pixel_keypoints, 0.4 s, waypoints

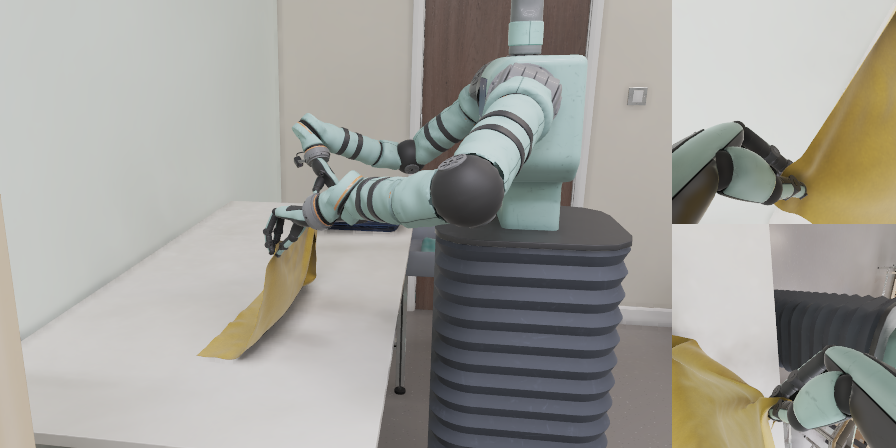R -43 -42 1503, -36 83 -42, 91 40 1, 0, tips 10 36 104, 18 39 104, 3 39 106. L -112 45 1155, -43 82 38, 74 56 -38, 0, tips 15 -31 106, 18 -42 106, 3 -37 104. Base. Camera 1359, 0 -97 -25

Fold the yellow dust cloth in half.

R509434498491494499499498499t509538474i495475483m502485490 L482488498460572499452563500t504455471i495529481m502512492 B500500500
